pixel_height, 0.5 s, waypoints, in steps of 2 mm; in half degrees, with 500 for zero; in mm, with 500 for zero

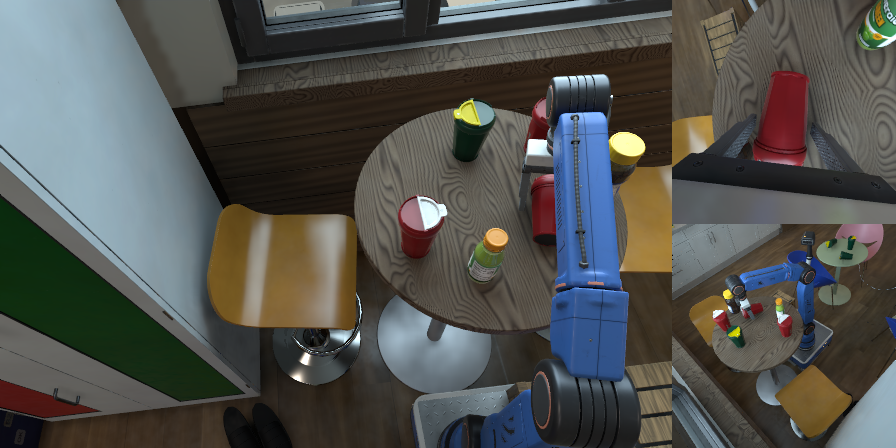R 407 853 536, 13 98 -15, -95 17 27, 101. Camera 1907, -6 86 51, 100 7 0

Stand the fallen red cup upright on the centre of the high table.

R550206527500500500469
